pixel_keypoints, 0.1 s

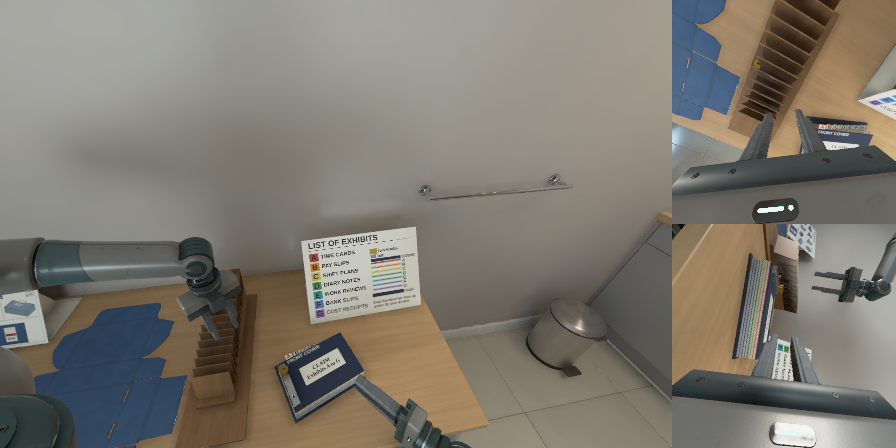R 65 419 697, -76 -34 55, -4 -82 -56, 24. L -299 281 722, 0 81 59, 71 -41 57, 42. Base. Camera 852, 0 -81 -59

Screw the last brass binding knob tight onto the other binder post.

R564789500 L366607509389637512370663503 B500500500
